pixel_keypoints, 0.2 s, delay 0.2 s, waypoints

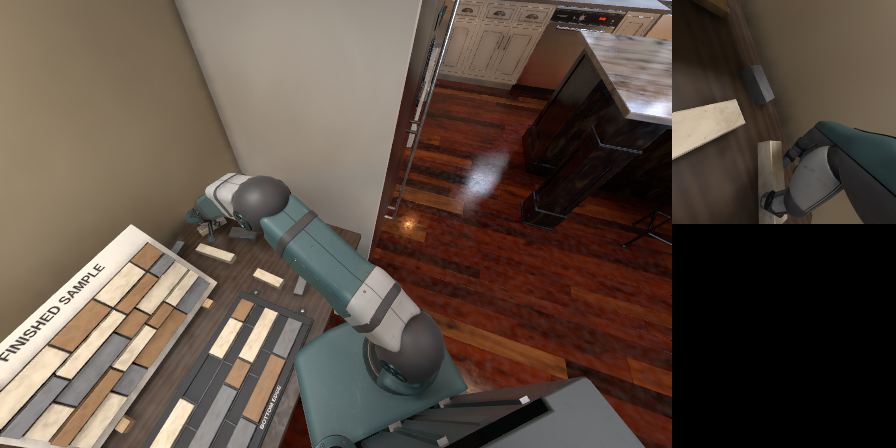R -456 -2 911, 6 22 97, -99 -12 9, 23, tips 15 20 125, 15 73 126, 6 43 74. Base. Camera 1573, 0 -60 -80

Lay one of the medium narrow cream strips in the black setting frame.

R355475509378500499371495502t499501500i500499500m500500499 B500500500
